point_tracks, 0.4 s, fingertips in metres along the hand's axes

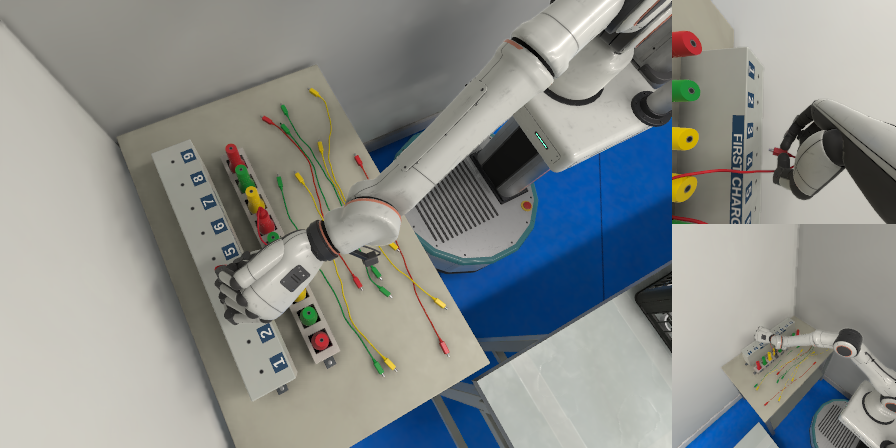R -188 101 674, -80 -2 61, -37 81 -46, 0, tips 24 52 154, 27 79 157, 9 64 89, -15 61 79, -32 60 72. Base. Camera 891, 7 -31 -95
0: (276.3, 288.1, 0.601)
1: (231.5, 274.9, 0.679)
2: (226.0, 284.8, 0.670)
3 thumb: (0.024, 0.052, 0.154)
4 index: (0.027, 0.079, 0.157)
5 middle: (0.009, 0.064, 0.089)
6 ring: (-0.015, 0.061, 0.079)
7 little: (-0.032, 0.060, 0.072)
base: (0.000, 0.000, 0.000)

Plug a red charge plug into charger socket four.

0: (267.3, 296.6, 0.635)
1: (218.7, 274.5, 0.696)
2: (213.7, 284.6, 0.690)
3 thumb: (0.029, 0.073, 0.143)
4 index: (0.030, 0.058, 0.144)
5 middle: (0.009, 0.064, 0.088)
6 ring: (-0.015, 0.062, 0.078)
7 little: (-0.031, 0.060, 0.072)
